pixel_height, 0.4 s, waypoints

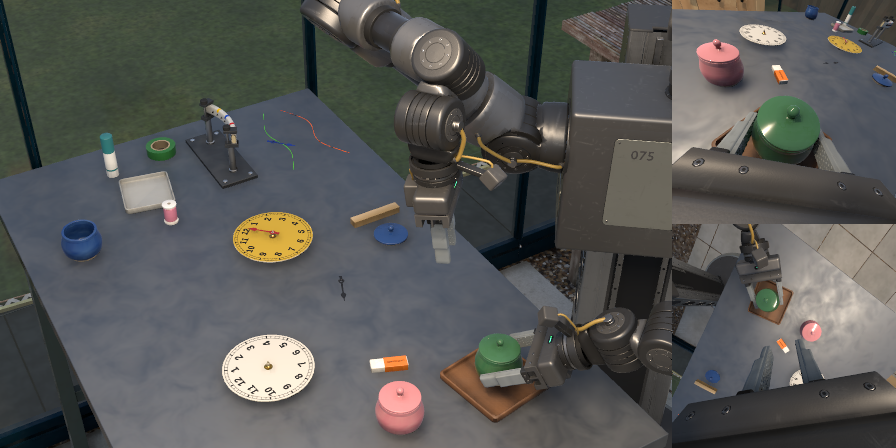R 132 946 1166, 13 99 -4, -26 0 -96, 32. L 222 1199 1184, -81 50 30, 35 0 94, 73. Camera 1244, -2 61 79, 100 3 0

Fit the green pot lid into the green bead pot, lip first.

R445245298500500500500 L495362043500500500490
